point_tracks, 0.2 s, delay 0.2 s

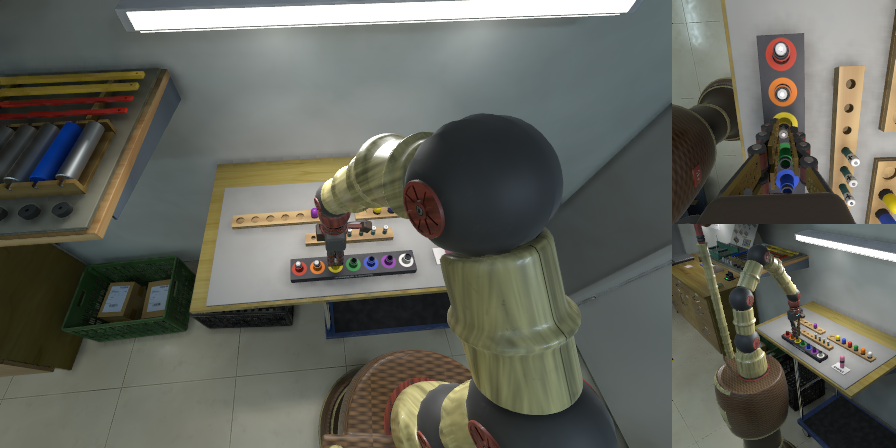R -3 101 857, 0 56 83, -9 -83 56, 13. Camera 860, 0 -55 -83
0: (333.6, 235.8, 0.758)
1: (334.5, 262.0, 0.848)
2: (333.5, 252.1, 0.867)

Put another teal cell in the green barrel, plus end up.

0: (334.0, 237.2, 0.762)
1: (334.6, 264.4, 0.850)
2: (333.4, 251.6, 0.873)
